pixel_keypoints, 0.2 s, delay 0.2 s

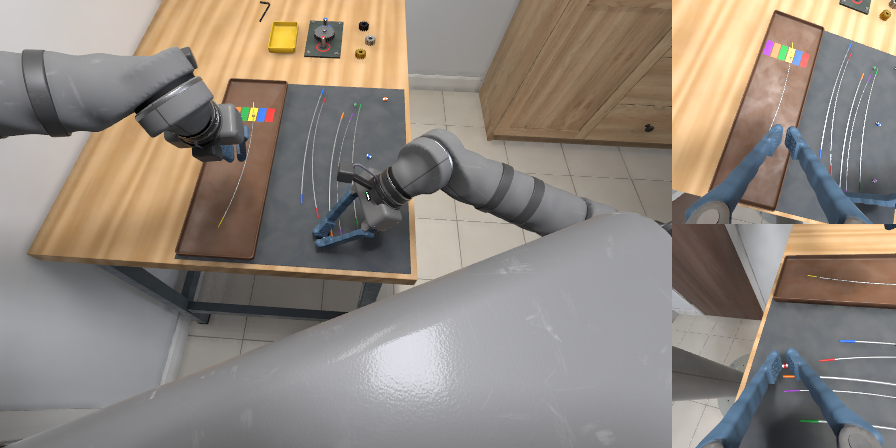R -25 25 647, -68 48 56, -24 -86 45, 7. L -186 -132 616, 0 4 100, 100 -7 0, 5. Camera 605, 0 -47 -89

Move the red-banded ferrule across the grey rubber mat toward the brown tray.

R531473504489534500484506510 L373372488406401490390403491
